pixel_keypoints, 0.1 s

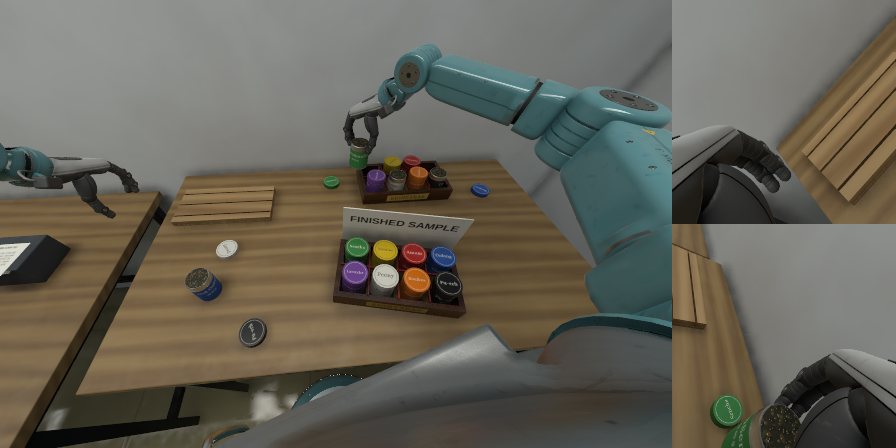R 65 -215 607, -2 63 77, -70 -56 44, 46, tips 15 16 124, 22 77 125, 4 77 125. L -500 -56 519, 0 62 78, -4 78 -62, 65, tips 15 -7 125, 22 -87 125, 4 -86 125. Base. Head -20 51. Camera 514, 0 -62 -78

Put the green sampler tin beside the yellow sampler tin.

R542302542542376545528365530t501510499i500495500m500498500 L238396500272485495297443504t500500500m500500500 B500500500
